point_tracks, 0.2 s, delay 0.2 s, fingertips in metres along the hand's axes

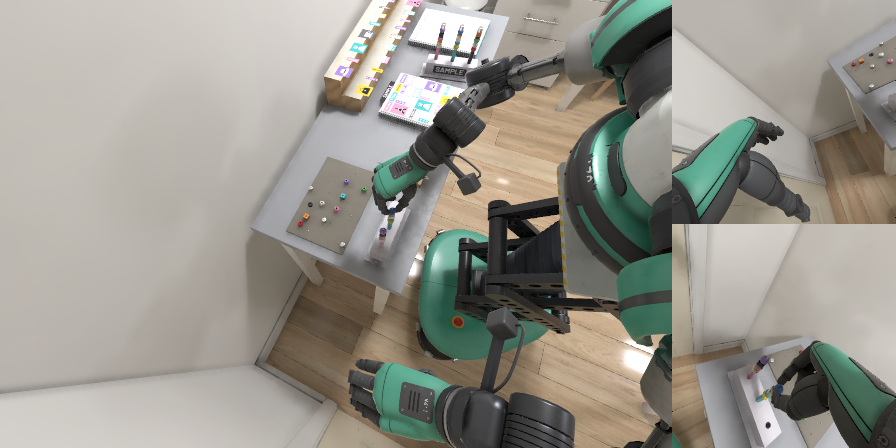R 120 -32 641, 12 47 87, -97 24 0, 5, tips 15 32 125, 16 59 127, 7 44 67, -10 41 59, -22 40 54. L 93 236 458, 10 39 92, 97 16 -17, 96, tips 15 12 123, 21 -106 124, 4 -106 125, -13 -107 122, -28 -104 102. Base. Camera 1537, -10 -39 -92
0: (394.3, 173.4, 0.536)
1: (396.7, 206.5, 0.641)
2: (385.5, 209.3, 0.641)
3 thumb: (0.015, 0.032, 0.125)
4 index: (0.016, 0.059, 0.127)
5 middle: (0.007, 0.044, 0.067)
6 ring: (-0.010, 0.041, 0.059)
7 little: (-0.022, 0.040, 0.054)
10: (405.0, 385.2, 0.348)
11: (434.9, 386.6, 0.448)
12: (358.7, 367.5, 0.468)
13 thumb: (0.015, 0.012, 0.123)
14 index: (0.021, -0.106, 0.124)
15 middle: (0.004, -0.106, 0.125)
16 ring: (-0.013, -0.107, 0.122)
17 little: (-0.028, -0.104, 0.102)
base: (0.000, 0.000, 0.000)

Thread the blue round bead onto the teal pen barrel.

0: (394.4, 173.5, 0.536)
1: (398.7, 206.1, 0.641)
2: (383.5, 209.9, 0.641)
3 thumb: (0.015, 0.026, 0.125)
4 index: (0.015, 0.067, 0.126)
5 middle: (0.007, 0.044, 0.068)
6 ring: (-0.010, 0.041, 0.061)
7 little: (-0.022, 0.040, 0.055)
10: (405.0, 385.3, 0.348)
11: (434.9, 386.6, 0.448)
12: (358.7, 367.6, 0.468)
